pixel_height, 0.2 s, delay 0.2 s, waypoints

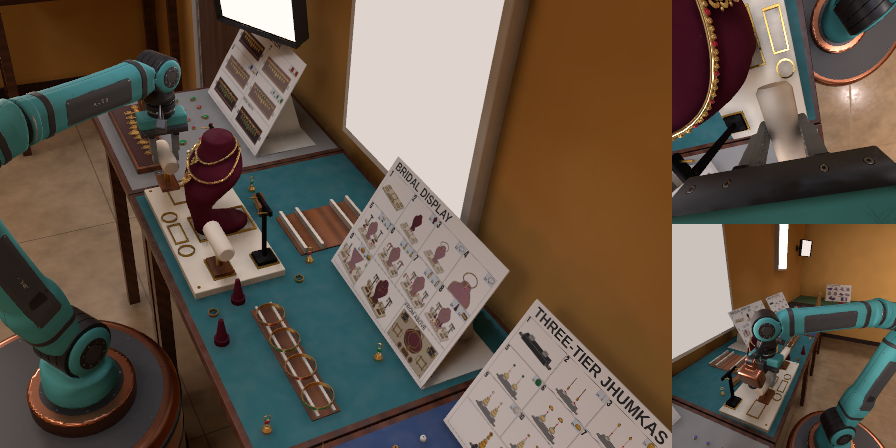R -356 966 1513, 1 100 0, -91 1 -42, 39. Camera 1125, 4 60 80, 100 -6 0

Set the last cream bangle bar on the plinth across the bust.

R176161120500498500462
